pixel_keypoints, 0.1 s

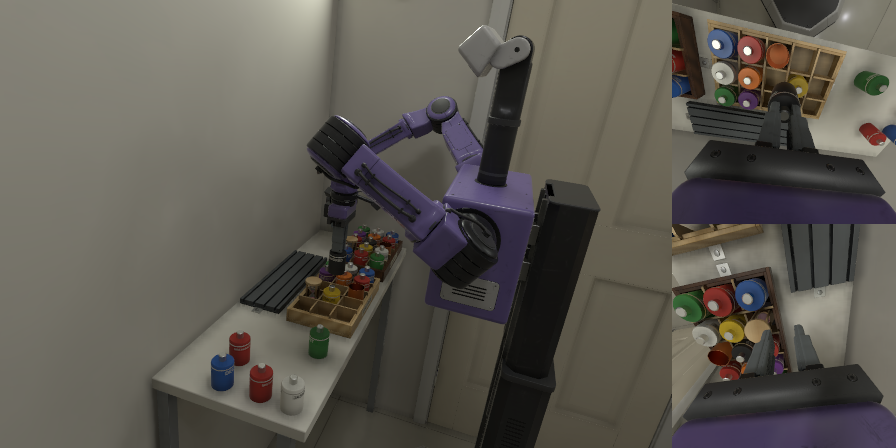R 12 0 1555, -9 93 36, -94 -20 28, 30. L 7 58 1236, -9 93 35, -33 31 -89, 15. Base. Camera 677, 9 -93 -36

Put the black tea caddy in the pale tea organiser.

R506448500 L508483524503546527506542521 B500500500
